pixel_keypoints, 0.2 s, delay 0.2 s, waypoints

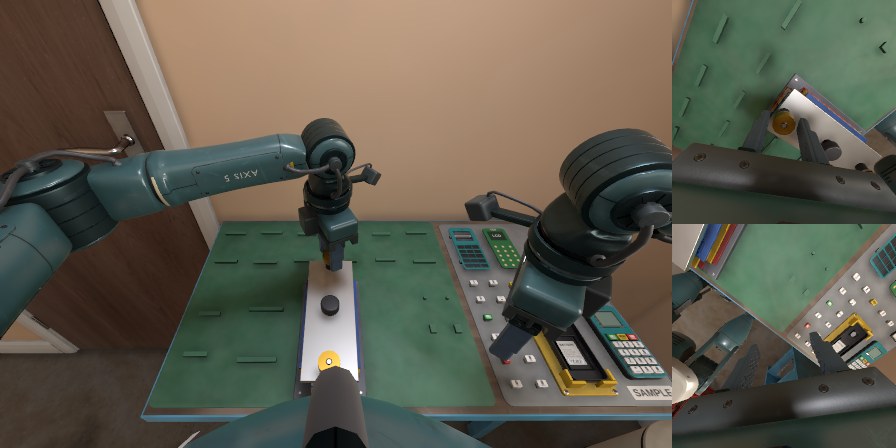R 214 121 356, 2 73 68, 59 -56 58, 70. L -10 54 516, 1 73 69, 41 62 -66, 38. Base. Head 0 43. Camera 503, 0 -73 -68

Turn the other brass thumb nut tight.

R720551500 L488450468497550472484517474 B500500500 E497500
